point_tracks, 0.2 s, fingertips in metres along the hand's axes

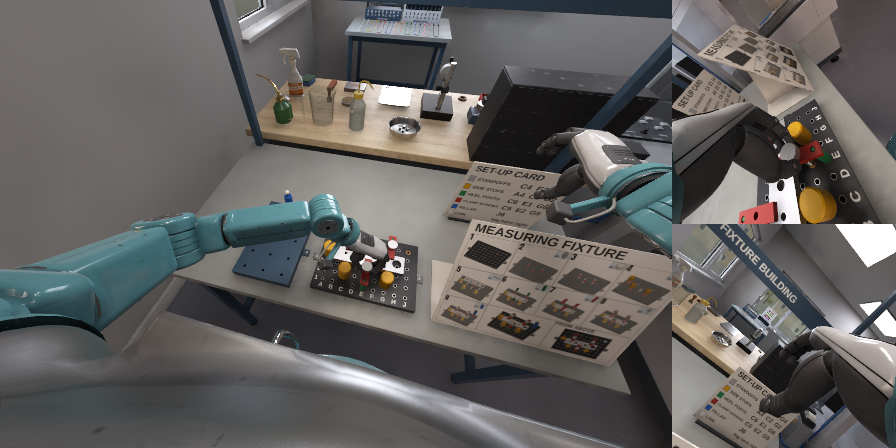R 378 -95 412, 14 6 99, 20 -98 3, 65, tips 15 6 125, 24 87 125, 7 87 126. L 83 112 608, 0 61 80, -100 1 -1, 24, tips 15 -26 124, 24 -65 126, 7 -66 125. Base. Head 14 53. Camera 659, 0 -60 -80
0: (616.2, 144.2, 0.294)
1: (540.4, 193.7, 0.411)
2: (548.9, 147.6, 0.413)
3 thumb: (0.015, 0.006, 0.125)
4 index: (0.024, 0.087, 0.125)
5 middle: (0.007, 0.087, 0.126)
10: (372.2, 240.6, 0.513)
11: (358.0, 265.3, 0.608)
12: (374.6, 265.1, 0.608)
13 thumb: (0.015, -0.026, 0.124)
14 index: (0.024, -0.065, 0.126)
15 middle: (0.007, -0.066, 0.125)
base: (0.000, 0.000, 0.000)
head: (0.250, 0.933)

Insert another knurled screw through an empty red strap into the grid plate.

0: (616.4, 144.2, 0.293)
1: (540.5, 193.9, 0.411)
2: (549.1, 147.5, 0.413)
4 index: (0.024, 0.086, 0.125)
10: (372.0, 241.2, 0.514)
11: (360.7, 265.6, 0.610)
12: (371.8, 265.4, 0.610)
13 thumb: (0.016, -0.033, 0.123)
14 index: (0.023, -0.061, 0.125)
15 middle: (0.007, -0.064, 0.124)
